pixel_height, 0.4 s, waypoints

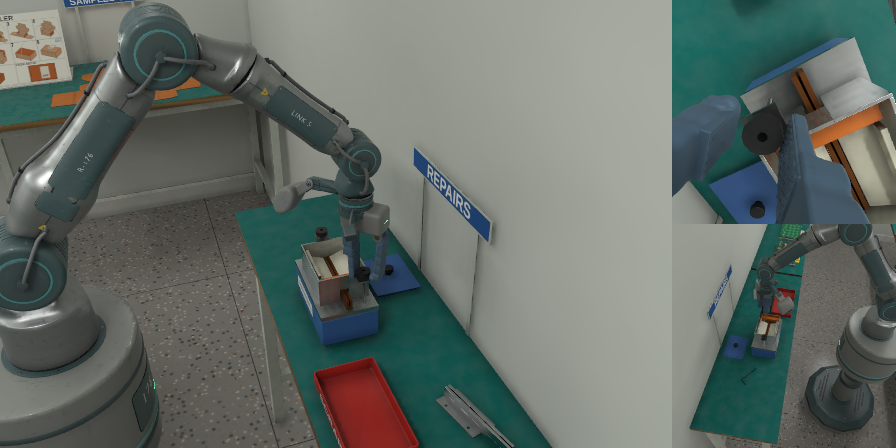R 16 742 1018, 0 100 0, -89 0 45, 31. Base. Camera 898, -2 53 85, 100 3 0

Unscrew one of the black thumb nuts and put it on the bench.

R361266157500602499500
